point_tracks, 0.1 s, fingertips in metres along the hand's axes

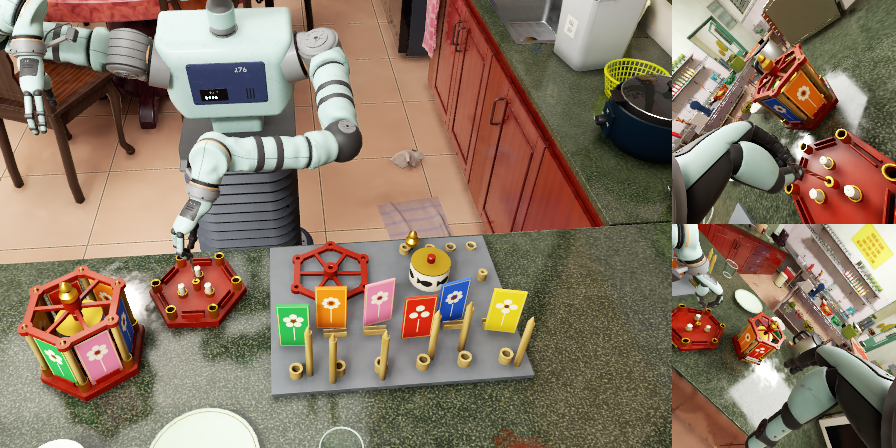R -582 -219 1237, 0 73 68, 8 68 -73, 81, tips 13 -10 103, 18 89 104, 3 90 105. L -297 50 1256, 0 73 68, 46 -60 65, 6, tips 18 -32 103, 18 -47 103, 4 -54 105. Base. Camera 1036, 0 -73 -68
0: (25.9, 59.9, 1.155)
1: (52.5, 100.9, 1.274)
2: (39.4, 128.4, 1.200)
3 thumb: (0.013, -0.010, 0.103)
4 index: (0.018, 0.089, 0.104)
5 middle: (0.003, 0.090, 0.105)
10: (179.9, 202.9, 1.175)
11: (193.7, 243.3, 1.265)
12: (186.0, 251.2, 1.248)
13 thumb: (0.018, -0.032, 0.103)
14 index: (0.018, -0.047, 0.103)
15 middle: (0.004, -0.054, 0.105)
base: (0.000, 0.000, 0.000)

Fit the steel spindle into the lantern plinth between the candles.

0: (26.0, 59.9, 1.155)
1: (52.6, 100.9, 1.274)
2: (39.5, 128.3, 1.200)
10: (179.3, 205.8, 1.174)
11: (192.5, 246.1, 1.264)
12: (186.5, 252.3, 1.251)
13 thumb: (0.018, -0.037, 0.102)
14 index: (0.017, -0.043, 0.102)
15 middle: (0.004, -0.055, 0.105)
